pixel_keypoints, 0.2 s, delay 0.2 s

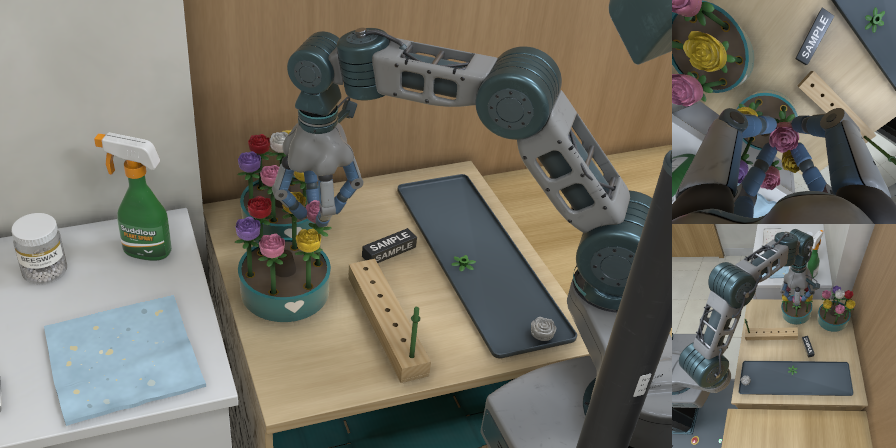R -29 -27 1431, -1 78 63, 26 61 -75, 35, tips 0 -27 156, 27 0 157, 0 27 156, -27 0 156. Base. Camera 1059, 2 -78 -63

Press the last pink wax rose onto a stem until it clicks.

R481389505478470501484492509t500507497i487500494m500487494r513500494
